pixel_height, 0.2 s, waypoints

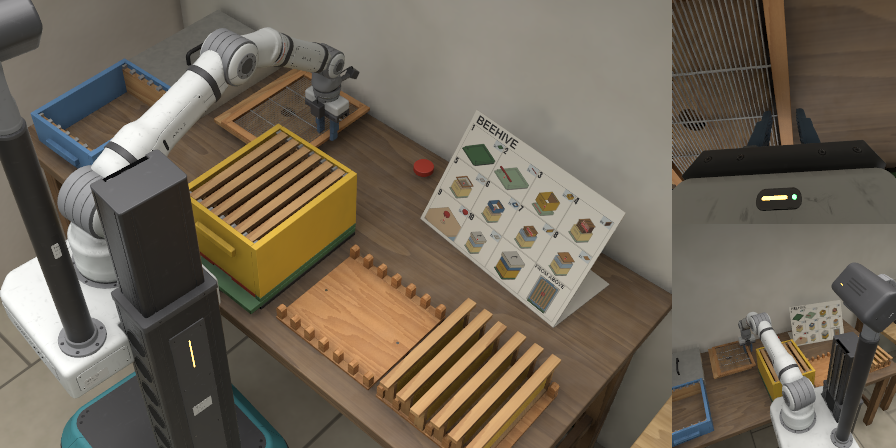R -20 1510 1731, 0 100 0, 73 0 -68, 34. Base. Camera 1552, 0 73 68, 100 0 0

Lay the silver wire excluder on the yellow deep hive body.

R326131041500500500466 B500500500
